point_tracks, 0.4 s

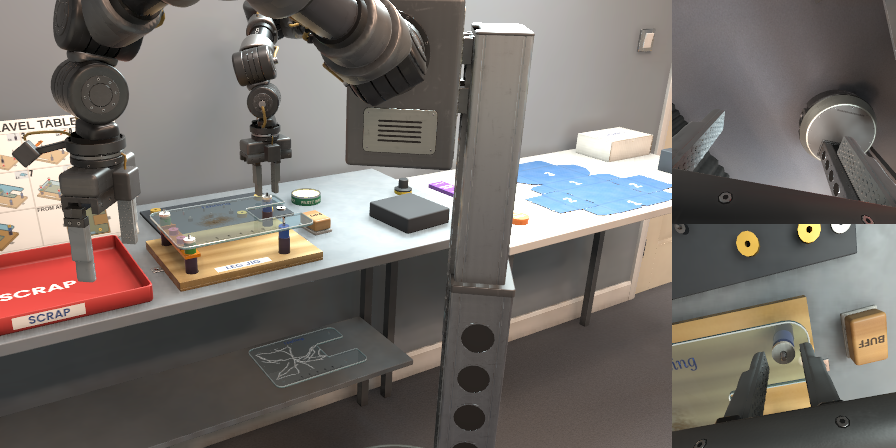R -162 -82 1566, -1 93 36, 85 -18 49, 31. L -293 36 863, -1 93 36, 15 -36 92, 110. Base. Camera 1453, 2 -93 -36
0: (264.4, 137.8, 1.523)
1: (255.9, 189.6, 1.554)
2: (275.7, 186.2, 1.579)
10: (97.4, 161.3, 0.820)
11: (129.7, 232.5, 0.923)
12: (83.2, 272.5, 0.803)
base: (0.000, 0.000, 0.000)

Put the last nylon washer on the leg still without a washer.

0: (267.5, 127.2, 1.542)
1: (258.5, 178.3, 1.575)
2: (279.0, 175.8, 1.596)
10: (97.6, 161.4, 0.819)
11: (129.9, 232.6, 0.923)
12: (83.4, 272.6, 0.803)
